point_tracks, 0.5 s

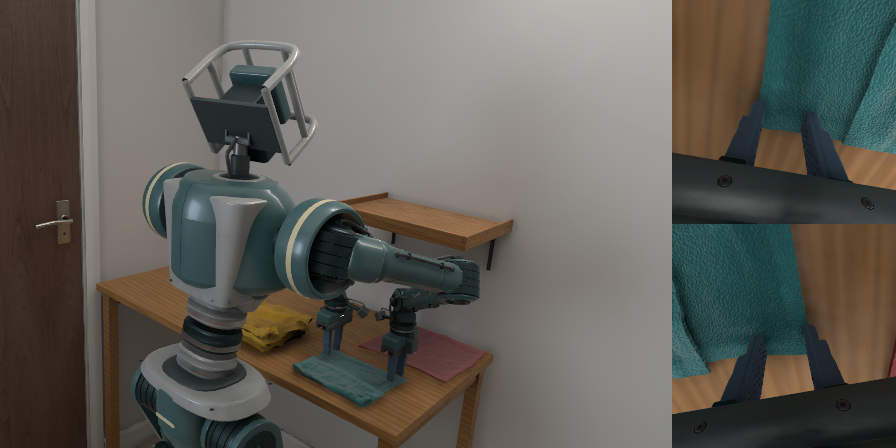R 158 396 1474, -10 97 24, 62 -13 78, 34. L -12 354 1593, -9 97 24, -61 14 -78, 34. Base. Camera 754, 8 -97 -24
0: (400.6, 331.0, 1.445)
1: (389.1, 376.1, 1.453)
2: (400.1, 369.2, 1.495)
10: (334.7, 307.7, 1.564)
11: (324.9, 349.7, 1.572)
12: (336.7, 343.9, 1.614)
base: (0.000, 0.000, 0.000)

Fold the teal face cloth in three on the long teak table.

0: (400.4, 333.0, 1.447)
1: (388.9, 378.1, 1.455)
2: (399.9, 371.1, 1.497)
10: (334.6, 309.6, 1.566)
11: (324.8, 351.5, 1.574)
12: (336.6, 345.7, 1.616)
